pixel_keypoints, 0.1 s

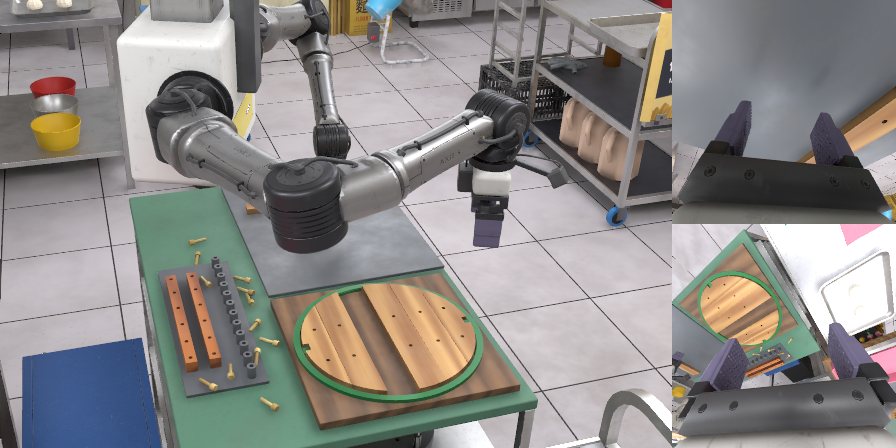R 231 -4 1391, -1 86 51, -10 50 -86, 94. L -16 -46 2176, -2 86 50, -64 -40 66, 70. Base. Camera 1982, 1 -86 -51

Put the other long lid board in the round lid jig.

L485387524476441525493464523 B500500500
